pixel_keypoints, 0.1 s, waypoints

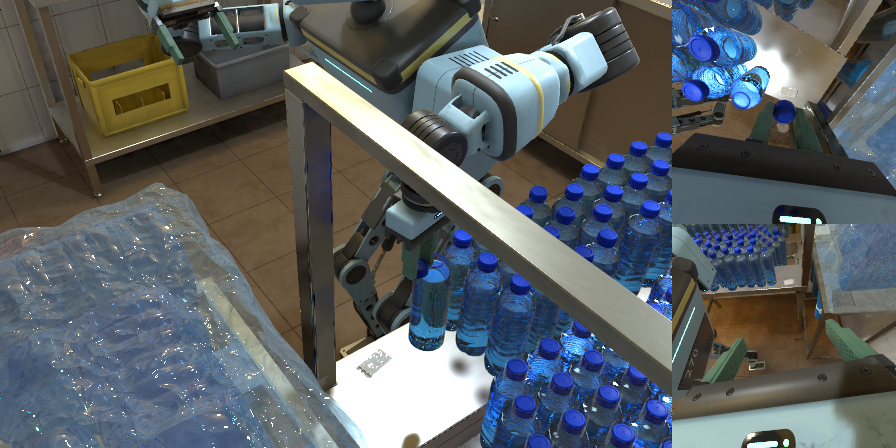R -242 -326 1281, 50 86 -11, -75 37 -55, 110. L 121 58 1009, 0 77 64, -69 46 -55, 29. Camera 949, -1 -76 -65

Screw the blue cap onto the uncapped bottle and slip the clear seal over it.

R340160500399227500340251500 L602431538594540533596511538
